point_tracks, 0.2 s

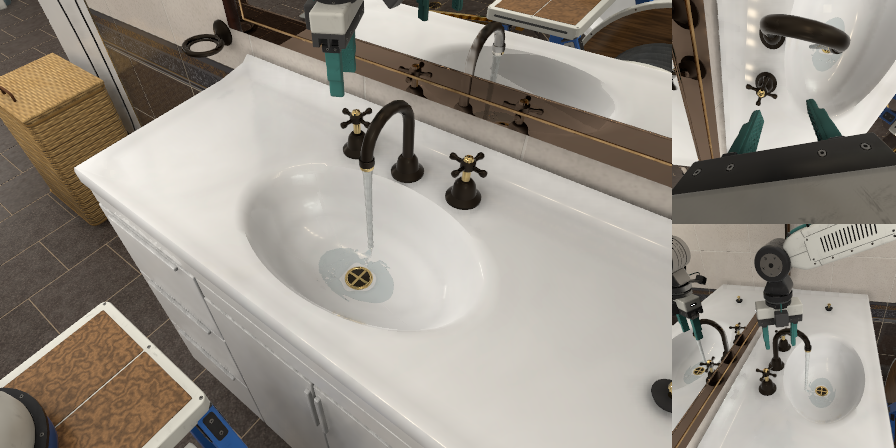R 11 -227 745, 8 68 73, -27 72 -64, 61. Camera 1413, -8 -68 -73
0: (336.3, -5.1, 0.658)
1: (348.7, 61.6, 0.771)
2: (335.2, 89.2, 0.719)

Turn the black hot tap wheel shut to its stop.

0: (347.1, 12.9, 0.707)
1: (354.7, 73.1, 0.821)
2: (348.1, 99.9, 0.767)
